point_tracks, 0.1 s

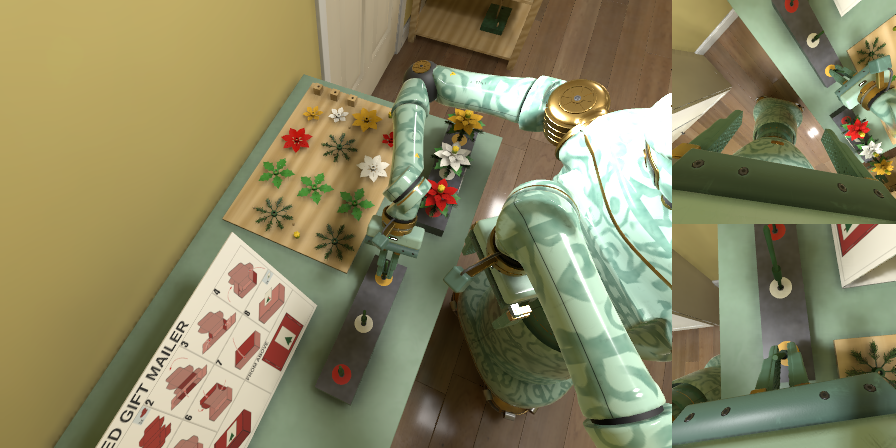R 108 102 928, -13 81 57, -95 -28 18, 11. L 226 91 645, 4 45 89, -24 -86 45, 110. Base. Camera 1696, -4 -45 -89
0: (395.9, 225.6, 0.860)
1: (391.2, 272.1, 0.926)
2: (377.4, 267.8, 0.931)
10: (510.2, 252.5, 0.538)
11: (468.0, 245.3, 0.674)
12: (502.0, 324.9, 0.616)
base: (0.000, 0.000, 0.000)

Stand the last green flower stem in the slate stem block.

0: (395.5, 225.8, 0.860)
1: (395.6, 273.6, 0.924)
2: (372.5, 266.5, 0.933)
10: (510.4, 252.4, 0.538)
11: (468.1, 245.3, 0.674)
12: (502.1, 324.8, 0.616)
